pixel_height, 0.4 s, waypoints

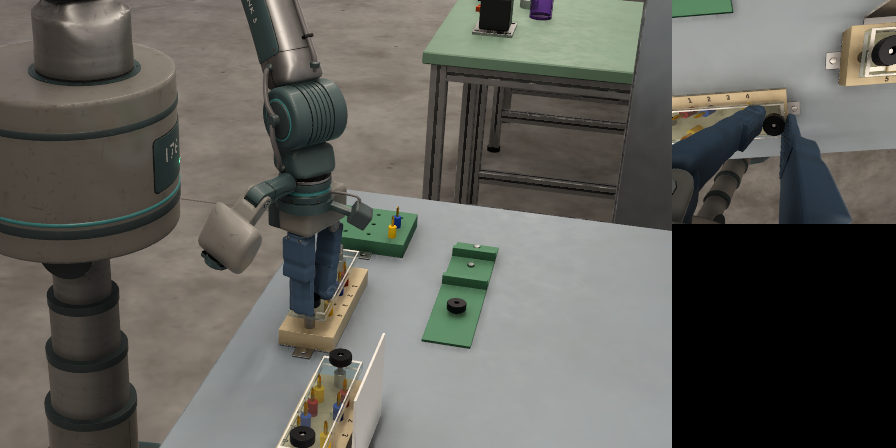R -20 687 1229, 1 100 -1, -58 0 -82, 25. Camera 752, 1 43 91, 100 -3 0

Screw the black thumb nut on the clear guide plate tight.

R302301065501508501515
